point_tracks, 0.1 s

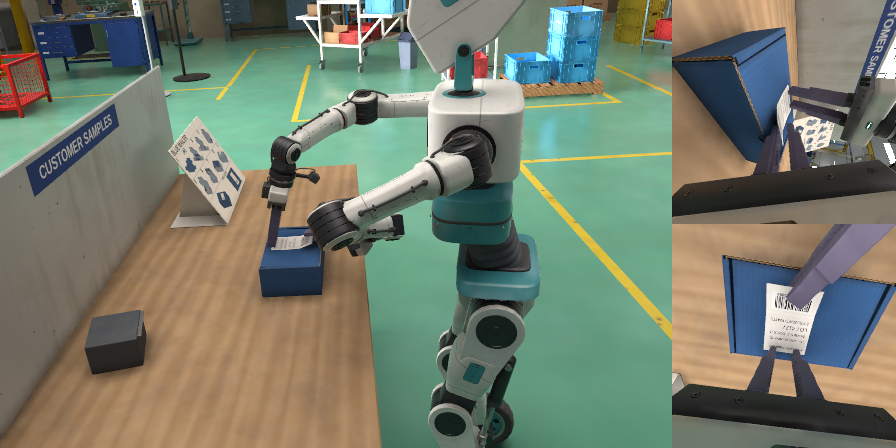R -174 41 1607, -18 89 43, -2 43 -90, 30. L -67 33 1596, -78 11 61, -42 -82 -39, 14. Base. Camera 820, -6 -90 -43
0: (277.5, 198.3, 1.556)
1: (272.3, 233.9, 1.629)
2: (270.3, 242.1, 1.585)
10: (345.4, 230.8, 1.523)
11: (307.6, 230.2, 1.589)
12: (313.0, 240.3, 1.603)
base: (0.000, 0.000, 0.000)

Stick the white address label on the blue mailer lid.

0: (277.4, 199.0, 1.557)
1: (272.3, 234.5, 1.631)
2: (270.3, 242.8, 1.586)
10: (355.6, 230.1, 1.519)
11: (318.9, 231.5, 1.590)
12: (322.2, 237.5, 1.598)
